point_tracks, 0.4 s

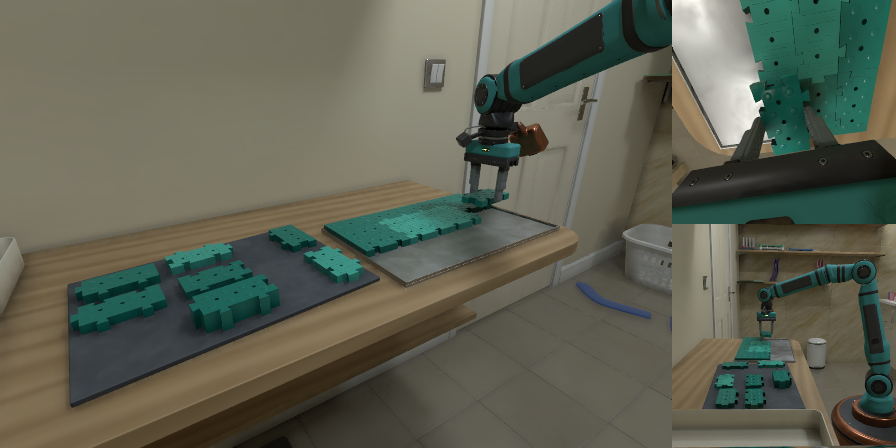R 360 -74 866, 2 93 36, -58 -28 77, 55. Camera 316, -2 -93 -36
0: (491.7, 141.7, 0.823)
1: (499.1, 195.8, 0.837)
2: (471.3, 189.1, 0.894)

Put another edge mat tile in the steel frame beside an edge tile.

0: (494.9, 147.6, 0.835)
1: (500.2, 200.6, 0.852)
2: (476.7, 194.0, 0.905)
